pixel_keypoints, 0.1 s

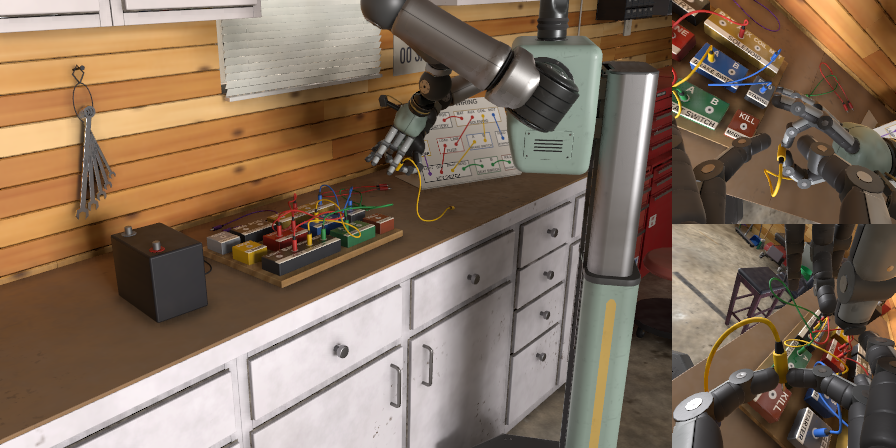R 164 -151 1812, -39 69 -61, -86 -52 -4, 6, tips 0 -14 129, 23 77 145, 0 10 129, -23 78 145. L 149 -207 1763, -36 52 77, 36 -68 63, 25, tips 0 22 145, 23 -100 131, 0 -20 146, -23 -102 129. Base. Camera 658, -2 -94 -33

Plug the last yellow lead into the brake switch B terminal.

R573374500561418500556413500t500508496m500486490r500500500 L576337499558375497553388500t500500500i500497497m500500500r500499500
